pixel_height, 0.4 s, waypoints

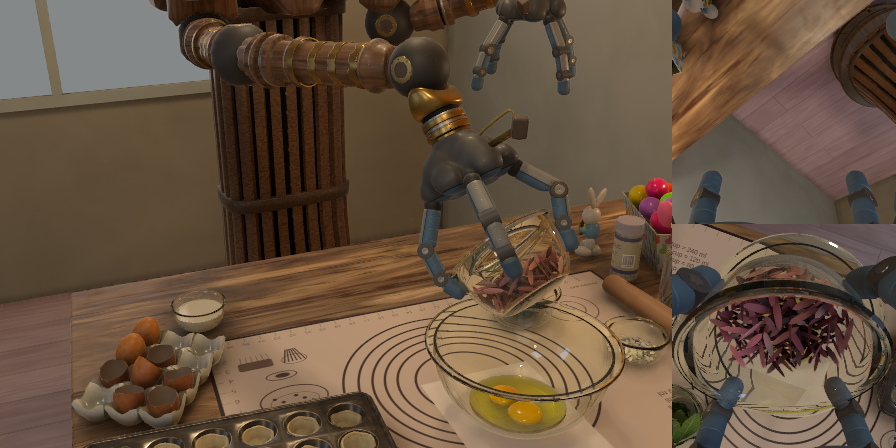R 210 411 828, 37 80 -47, -91 42 0, 131, tips 0 -77 179, 76 0 179, 0 73 179, -73 0 179. L 359 290 1401, 0 100 0, -91 0 -41, 195, tips 0 110 179, 110 0 179, 0 -110 179, -110 0 179. Camera 614, -1 39 92, 100 3 0

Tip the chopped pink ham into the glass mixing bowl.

R541281200475496479485t500524497i462500493m502464493r535498493 L524075324500500500500
